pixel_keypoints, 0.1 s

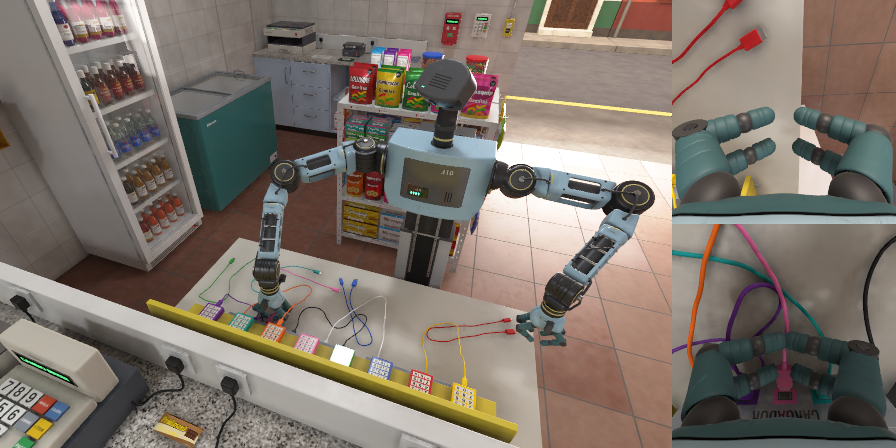R -211 317 1222, 0 80 59, 93 22 -29, 0, tips 19 -4 108, 19 7 108, -19 13 107, -19 -13 107. L 594 344 1065, -1 80 60, 92 25 -32, 16, tips 19 16 109, 19 -16 109, -19 -16 109, -19 16 109. Base. Camera 1013, 0 -80 -61

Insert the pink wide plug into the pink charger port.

R433603496434638496439641496t500514486i500478476m500478479r500522479 L711632500705674499688666501t500500500i500500500m500500500r500501500
